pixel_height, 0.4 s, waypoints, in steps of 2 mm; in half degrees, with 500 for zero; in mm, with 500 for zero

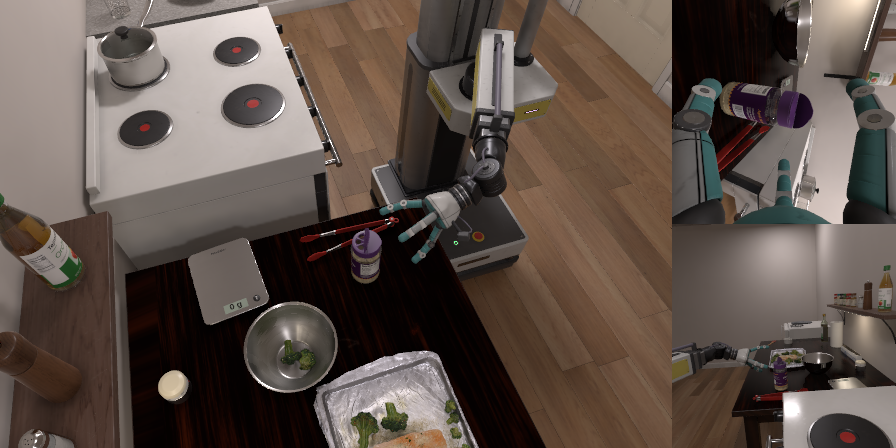R 129 952 630, -84 35 -41, -49 -81 31, 142, tips 0 -82 147, 71 41 147, -71 41 147. Camera 1868, -3 82 57, 100 3 0

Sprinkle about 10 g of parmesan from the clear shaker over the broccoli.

R400240445500500500500m500500500
